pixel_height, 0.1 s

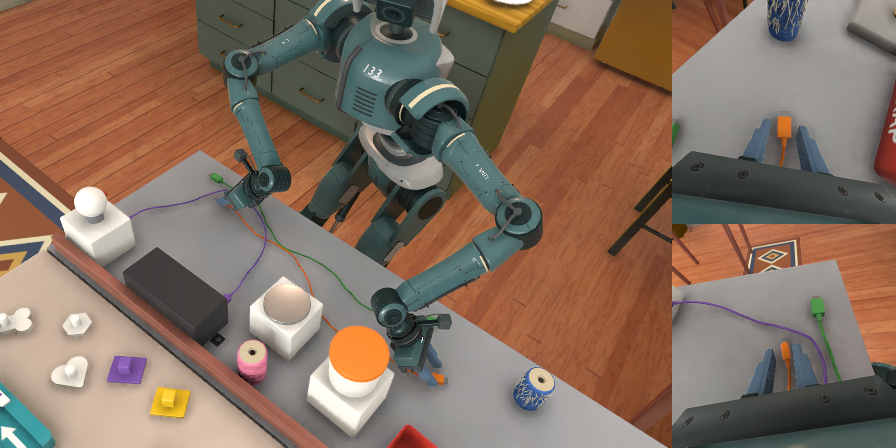R -165 1067 1051, -62 71 34, 48 0 87, 25. L 333 1071 589, 60 77 -22, -33 -1 -94, 36. Base. Camera 1097, 8 73 68, 99 -12 0

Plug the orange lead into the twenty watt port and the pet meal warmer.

R222199016500501500501 L435376013500500500500 B500500500
